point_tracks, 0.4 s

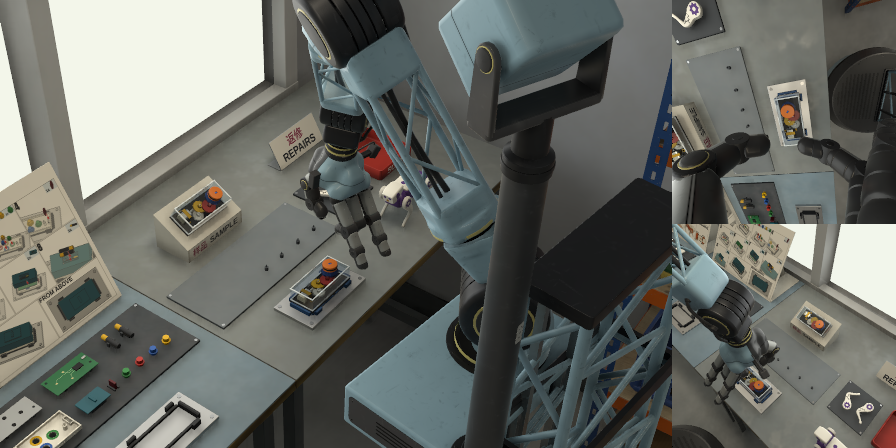R -10 -1 2019, -11 73 67, 64 57 -52, 32, tips 0 -29 158, 30 121 160, 0 27 160, -30 124 157. Camera 2237, 1 -78 -63
0: (336.4, 174.2, 1.938)
1: (321.1, 214.6, 2.032)
2: (338.4, 230.0, 2.005)
3: (0.000, -0.029, 0.158)
4: (0.030, 0.121, 0.160)
5: (0.000, 0.027, 0.160)
6: (-0.030, 0.124, 0.157)

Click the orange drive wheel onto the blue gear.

0: (336.2, 173.4, 1.938)
1: (321.1, 213.8, 2.032)
2: (338.4, 229.2, 2.004)
4: (0.030, 0.126, 0.156)
6: (-0.030, 0.125, 0.157)
